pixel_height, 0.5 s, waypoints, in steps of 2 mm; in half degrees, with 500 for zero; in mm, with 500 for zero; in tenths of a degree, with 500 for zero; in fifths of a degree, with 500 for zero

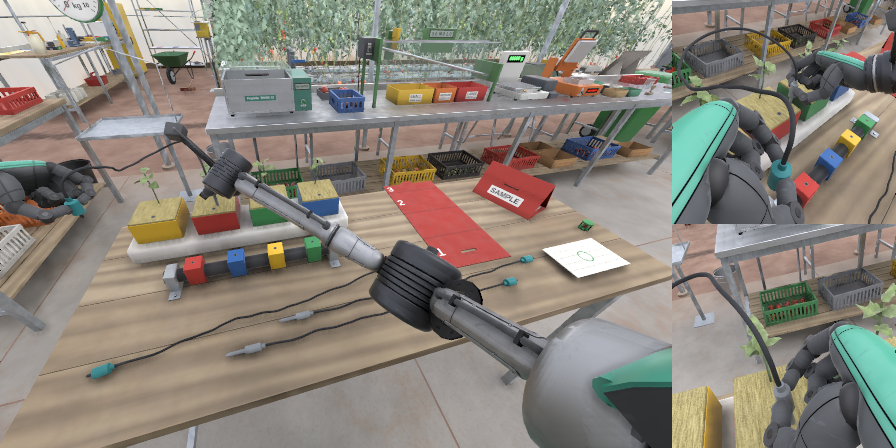R -287 325 509, -68 71 20, 24 -4 97, 3, tips 18 34 106, 19 59 108, 6 45 63, -10 44 56, -22 42 51. L -419 261 340, 73 66 -16, -24 3 -97, 5, tips 17 -33 106, 18 -60 107, 6 -45 62, -11 -43 55, -22 -42 51. Base. Head -16 35. Camera 1353, 1 64 77, 100 -2 0

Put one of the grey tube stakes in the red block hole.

R205190511504500503497t501506497i501492496m500500500r500500499l500500500 L081209546500500500495t501496498i501507496m500501501r500500500l501501500
